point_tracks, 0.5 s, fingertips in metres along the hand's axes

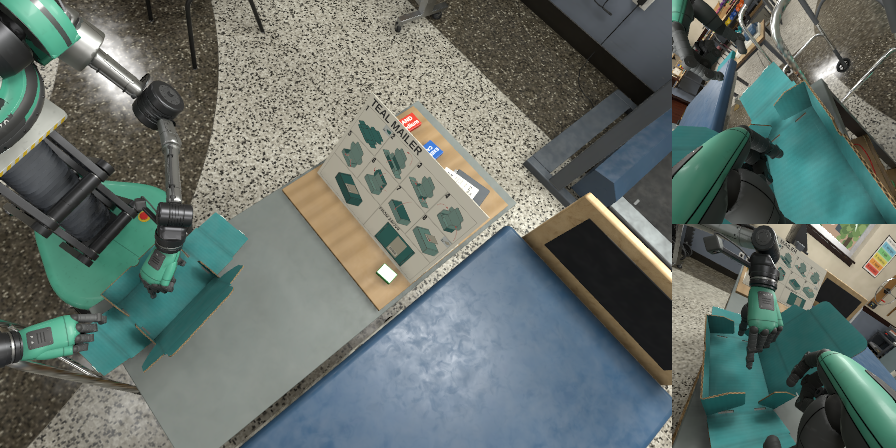R -538 222 927, 7 20 98, 95 -32 0, 39, tips 15 10 114, 15 84 116, 6 44 74, -10 40 66, -22 39 59. L -420 137 1068, 0 45 89, 57 -73 37, 61, tips 15 6 124, 15 -96 127, 7 -44 74, -10 -41 66, -21 -39 60. Base. Camera 1141, 12 -37 -92
0: (44.2, 328.0, 0.810)
1: (72.1, 330.4, 0.927)
2: (97.9, 321.7, 0.927)
3 thumb: (0.015, 0.010, 0.114)
4 index: (0.015, 0.084, 0.116)
5 middle: (0.006, 0.044, 0.074)
6 ring: (-0.010, 0.040, 0.066)
7 little: (-0.022, 0.039, 0.059)
10: (146.9, 260.0, 0.961)
11: (177.1, 265.6, 1.083)
12: (153.7, 291.2, 1.053)
13 thumb: (0.015, 0.006, 0.124)
14 index: (0.015, -0.096, 0.127)
15 middle: (0.007, -0.044, 0.074)
16 ring: (-0.010, -0.041, 0.066)
17 little: (-0.021, -0.039, 0.060)
base: (0.000, 0.000, 0.000)

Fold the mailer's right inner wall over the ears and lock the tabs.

0: (17.5, 329.3, 0.818)
1: (53.8, 328.8, 0.938)
2: (73.3, 341.2, 0.922)
7 little: (-0.021, 0.039, 0.059)
10: (165.1, 242.5, 0.923)
11: (194.5, 249.9, 1.046)
12: (170.9, 276.3, 1.016)
13 thumb: (0.015, 0.007, 0.124)
14 index: (0.015, -0.100, 0.125)
17 little: (-0.021, -0.040, 0.060)
